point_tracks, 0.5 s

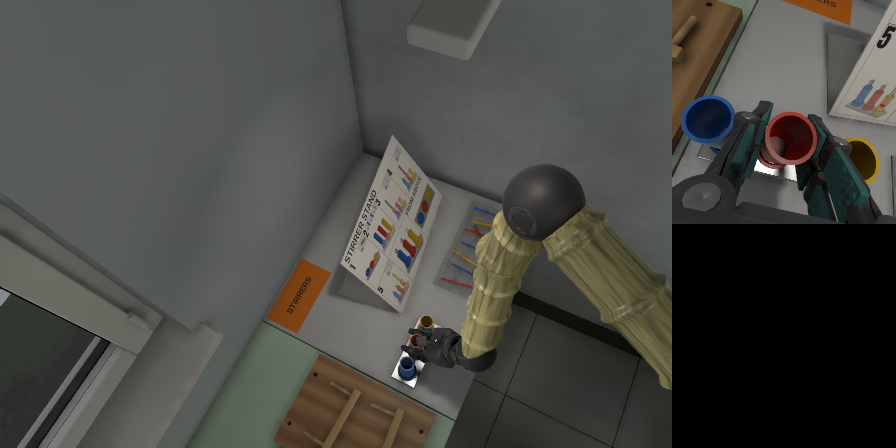R 205 307 1371, -44 12 89, 46 -82 34, 35. Base. Camera 1467, -13 -45 -88
0: (443.8, 346.6, 1.264)
1: (410.4, 352.2, 1.362)
2: (419.2, 333.2, 1.380)
base: (0.000, 0.000, 0.000)

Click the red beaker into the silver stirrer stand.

0: (443.8, 347.7, 1.271)
1: (411.4, 351.5, 1.371)
2: (418.6, 335.9, 1.386)
